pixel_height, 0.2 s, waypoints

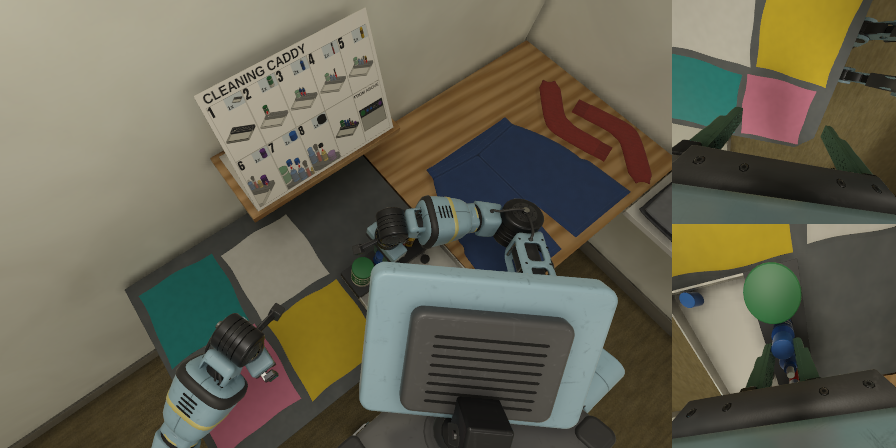R 135 1079 380, 0 100 1, -60 -1 80, 27. L -169 926 94, 0 100 0, 60 0 -80, 110. Base. Camera 1210, 0 92 40, 100 0 0

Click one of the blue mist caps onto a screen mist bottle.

R381253129500500500473 L257352285 B500500500
